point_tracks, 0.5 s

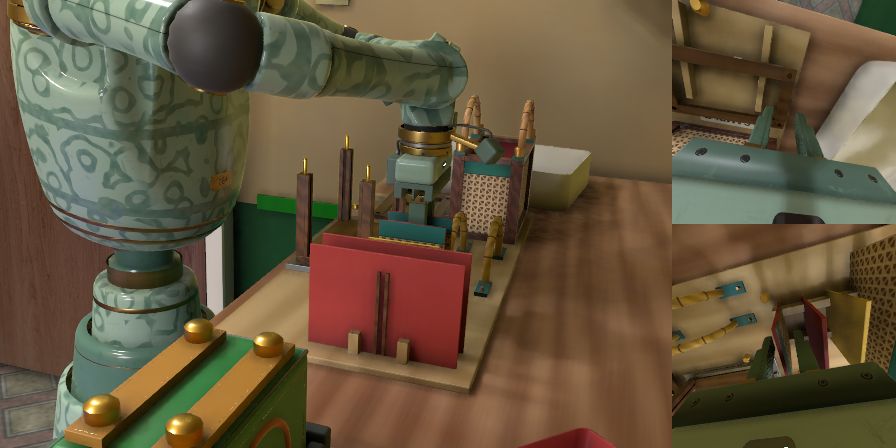R 108 26 965, -2 95 30, -33 28 -90, 28. L 175 -103 1434, -4 95 31, 34 -28 90, 30. Base. Camera 406, 3 -95 -31
0: (424.5, 151.0, 0.928)
1: (423.4, 237.4, 0.987)
2: (414.7, 248.9, 0.943)
10: (431.9, 105.8, 1.397)
11: (430.2, 166.0, 1.457)
12: (424.0, 171.6, 1.411)
base: (0.000, 0.000, 0.000)

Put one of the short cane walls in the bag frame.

0: (423.7, 155.0, 0.930)
1: (420.4, 244.3, 0.975)
2: (416.8, 249.2, 0.957)
10: (431.8, 105.8, 1.397)
11: (430.1, 166.0, 1.457)
12: (424.0, 171.6, 1.412)
